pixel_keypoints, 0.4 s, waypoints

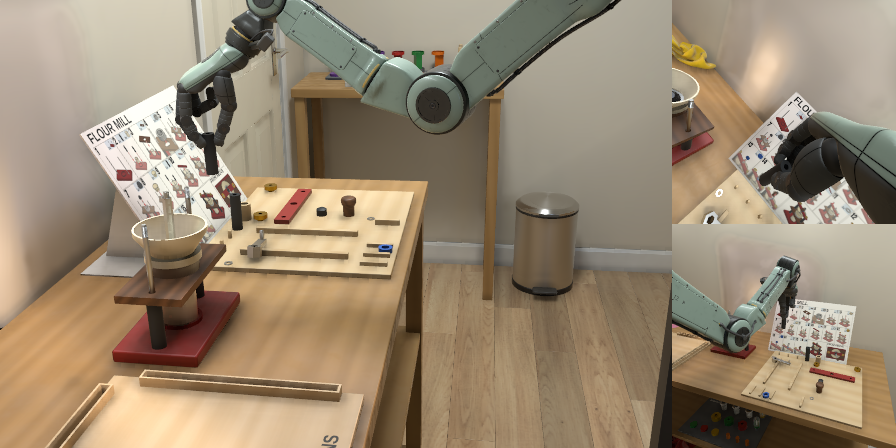R -225 -155 1385, 3 93 36, -100 6 -6, 10, tips 21 41 149, 30 71 149, 8 71 150, -14 51 67. Base. Camera 582, -3 -93 -36

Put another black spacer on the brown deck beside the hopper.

R341238387356351391343353391t500518494i498492497m499489495r500500500 B500500500
